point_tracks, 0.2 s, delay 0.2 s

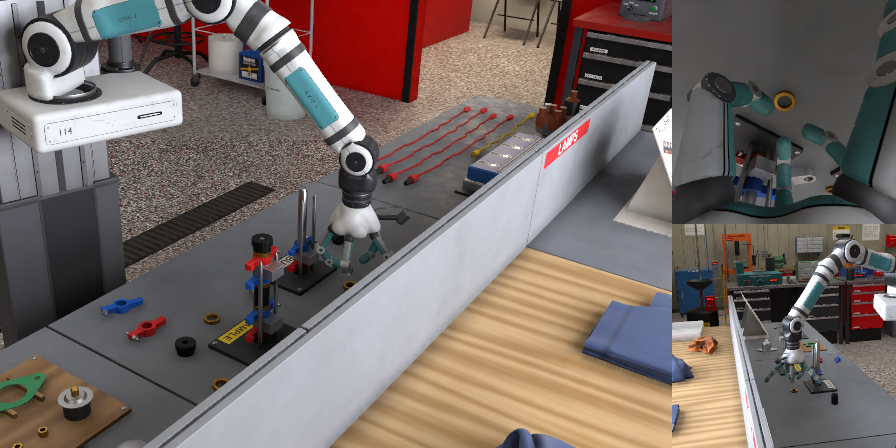R 34 91 1619, -5 90 44, -77 25 -58, 42, tips 0 -29 132, 112 -37 129, 17 24 133, -17 23 132, -113 -37 129. Camera 1670, 5 -89 -44
0: (354.5, 214.7, 1.566)
1: (362.3, 262.1, 1.638)
2: (339.8, 270.3, 1.601)
3: (0.000, -0.029, 0.132)
4: (0.112, -0.037, 0.129)
5: (0.017, 0.024, 0.133)
6: (-0.017, 0.023, 0.132)
7: (-0.113, -0.037, 0.129)

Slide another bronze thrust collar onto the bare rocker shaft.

0: (354.0, 225.2, 1.578)
1: (361.9, 271.8, 1.649)
2: (339.4, 280.2, 1.613)
3: (0.000, -0.030, 0.133)
4: (0.113, -0.037, 0.129)
5: (0.017, 0.023, 0.132)
